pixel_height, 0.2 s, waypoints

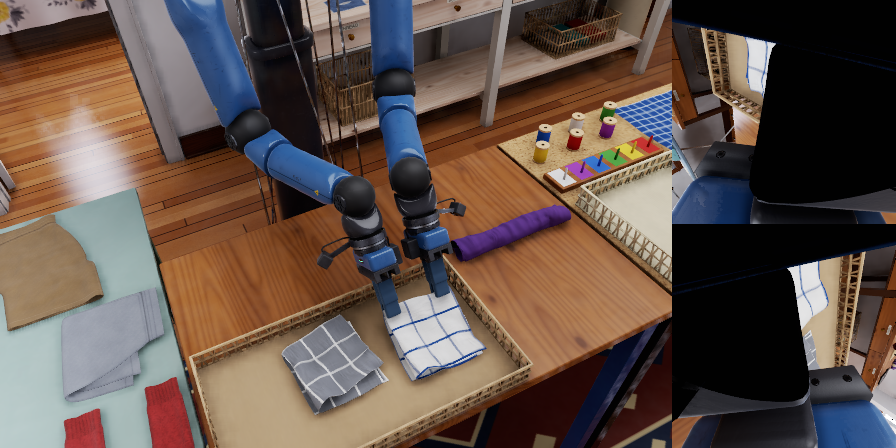R 45 811 598, 26 82 -51, 33 -57 -76, 5. L 141 811 640, 22 83 -52, -33 56 76, 4. Base. Camera 872, -5 70 72, 100 7 0

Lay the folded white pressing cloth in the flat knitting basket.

R388307052502500501495 L436287052502500500496 B500500500
